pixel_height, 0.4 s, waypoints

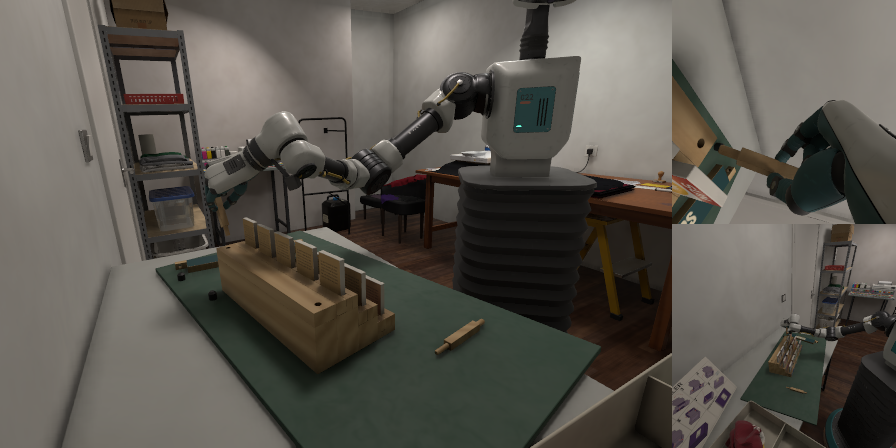R -266 175 758, -44 72 53, -78 -1 -63, 3, tips 15 33 123, 16 58 124, 7 45 62, -10 43 56, -22 42 51. Base. Camera 387, -1 29 96, 100 4 0

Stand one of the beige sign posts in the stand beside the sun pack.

R219213194499501502497t501513496i502487495m500500500r500500500l500500500 B500500500
